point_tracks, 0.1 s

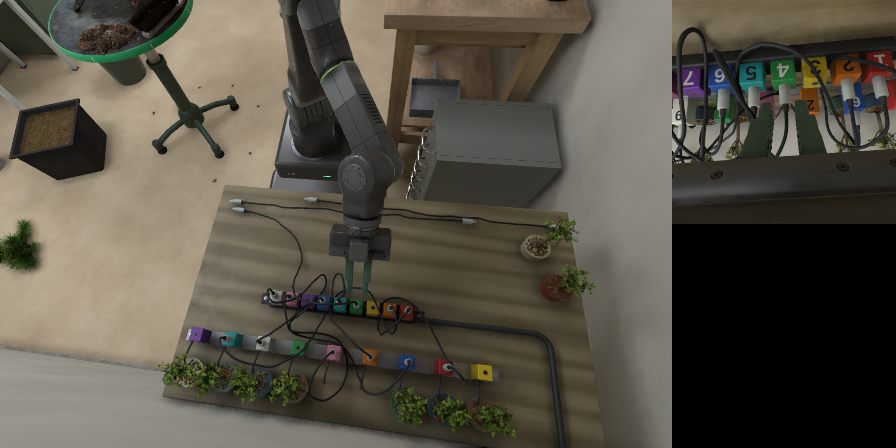R 41 123 663, -4 93 37, 99 9 -11, 19. Base. Camera 740, -7 -41 -91
0: (360.2, 229.0, 0.619)
1: (346.2, 284.4, 0.666)
2: (366.2, 286.5, 0.661)
base: (0.000, 0.000, 0.000)

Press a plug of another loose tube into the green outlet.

0: (357.1, 202.8, 0.599)
1: (342.7, 260.3, 0.650)
2: (363.2, 261.7, 0.648)
